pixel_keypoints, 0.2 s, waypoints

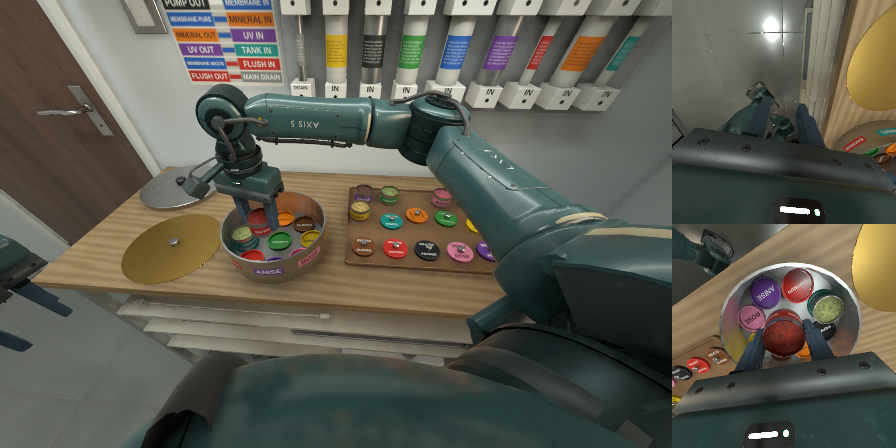R -154 -7 460, 0 72 70, -95 -22 23, 51. L -393 133 295, 1 72 70, 32 -66 68, 36. Base. Head -26 44. Camera 1251, 0 -72 -70

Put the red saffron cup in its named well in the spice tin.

R385424467418509469395495477 L112572500 B500500500
